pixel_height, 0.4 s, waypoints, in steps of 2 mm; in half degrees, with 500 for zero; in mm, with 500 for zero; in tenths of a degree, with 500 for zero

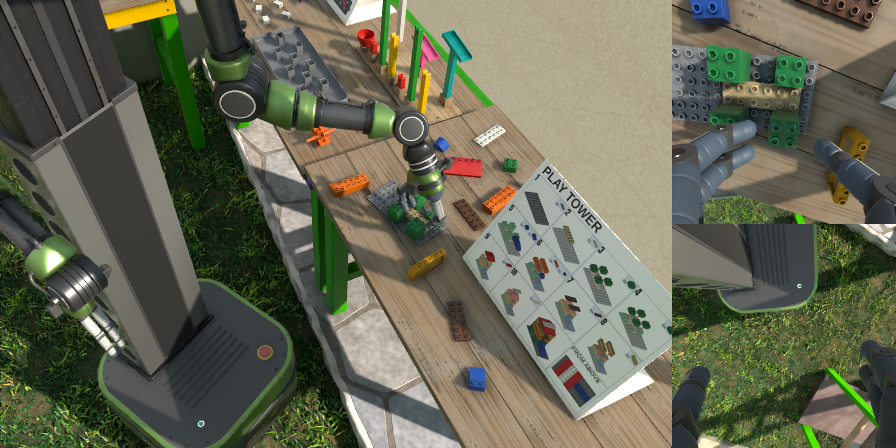R -486 1096 606, 0 100 0, 80 0 -60, 126, tips 0 -75 146, 12 74 147, -12 74 147. L 190 1101 897, -1 100 3, 64 3 -77, 50, tips 0 34 145, 12 -32 147, -12 -33 146. Base. Camera 1942, 0 79 62, 100 0 0

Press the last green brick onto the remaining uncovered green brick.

R090325423500500500500i500500500m500500500 L460164458499473498536t500518500i500481500m500482500 B500500500
